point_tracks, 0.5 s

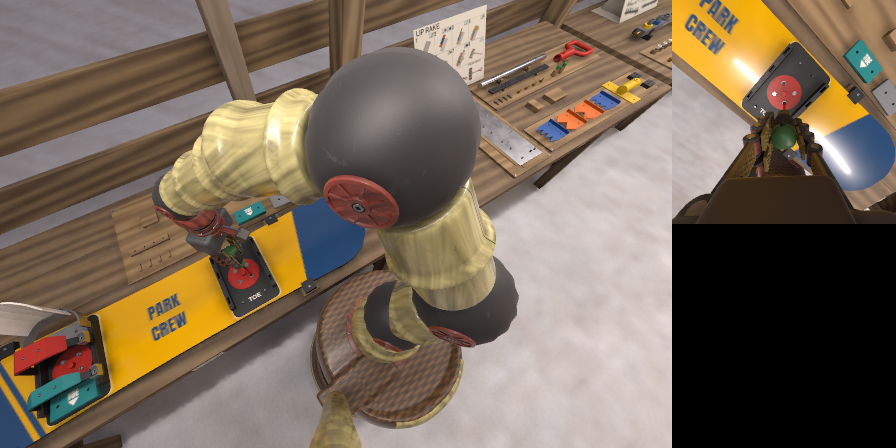R -267 84 706, 0 48 88, 22 -86 47, 31. Base. Camera 867, 0 -48 -88
0: (215.4, 234.7, 0.601)
1: (229.6, 263.7, 0.695)
2: (237.2, 246.2, 0.718)
base: (0.000, 0.000, 0.000)

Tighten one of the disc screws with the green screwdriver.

0: (215.0, 235.9, 0.604)
1: (224.5, 257.5, 0.707)
2: (240.5, 253.5, 0.712)
